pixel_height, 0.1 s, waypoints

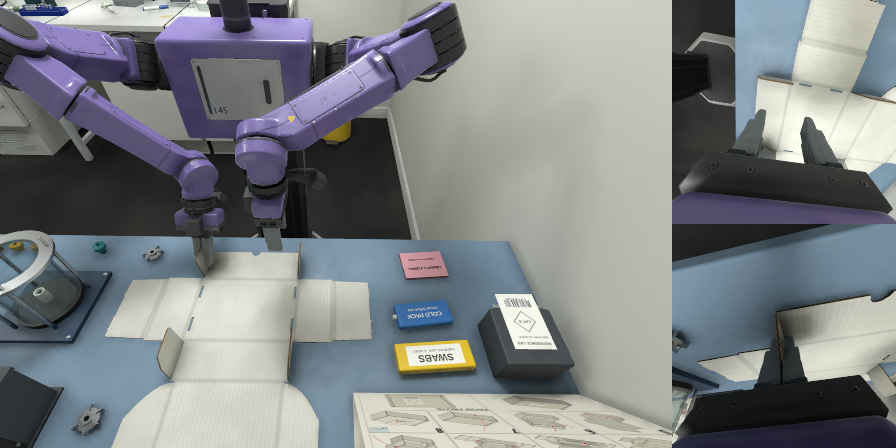R -299 626 460, -1 88 -47, 100 1 0, 6. L -113 501 437, 0 100 0, -1 0 -100, 50. Base. Camera 655, 1 73 68, 100 -2 0

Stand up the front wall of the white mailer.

R201263041555502500494 L276233153500499500500 B500500500
